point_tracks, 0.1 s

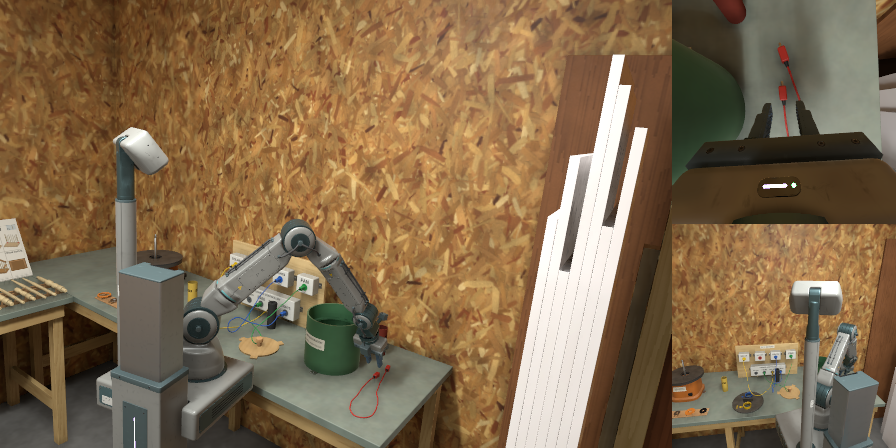R 134 481 1669, 18 82 55, 82 19 -55, 34. Base. Camera 892, 8 -97 -22
0: (368.7, 336.8, 1.604)
1: (366.8, 357.8, 1.684)
2: (380.0, 363.1, 1.655)
base: (0.000, 0.000, 0.000)

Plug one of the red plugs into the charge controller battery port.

0: (369.3, 338.3, 1.608)
1: (367.6, 359.5, 1.687)
2: (379.8, 364.4, 1.660)
